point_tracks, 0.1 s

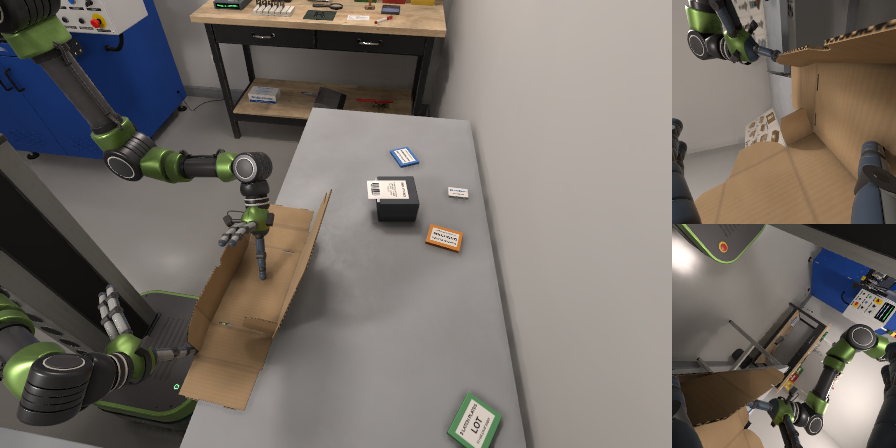R -384 198 719, -14 -37 92, -66 -65 -36, 126, tips 0 -108 122, 12 101 129, -12 101 129. L -203 94 786, -8 89 -45, 20 46 87, 126, tips 0 91 137, 12 -101 129, -12 -101 129. Base. Camera 753, 0 -66 -75
0: (129.0, 359.0, 0.609)
1: (181.1, 335.8, 0.746)
2: (121.4, 297.2, 0.692)
3: (0.000, -0.108, 0.122)
4: (0.012, 0.101, 0.129)
5: (-0.012, 0.101, 0.129)
10: (256.1, 217.8, 0.840)
11: (259.3, 274.3, 0.849)
12: (231.9, 251.7, 0.723)
13: (0.000, 0.091, 0.137)
14: (0.012, -0.101, 0.129)
15: (-0.012, -0.101, 0.129)
base: (0.000, 0.000, 0.000)

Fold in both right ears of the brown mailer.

0: (138.0, 355.8, 0.618)
1: (186.2, 330.8, 0.756)
2: (125.6, 295.3, 0.697)
3: (0.000, -0.101, 0.128)
4: (0.012, 0.102, 0.128)
5: (-0.012, 0.102, 0.128)
10: (256.5, 221.6, 0.850)
11: (257.9, 277.9, 0.854)
12: (232.7, 253.5, 0.729)
13: (0.000, 0.110, 0.117)
14: (0.012, -0.103, 0.128)
15: (-0.012, -0.103, 0.128)
base: (0.000, 0.000, 0.001)
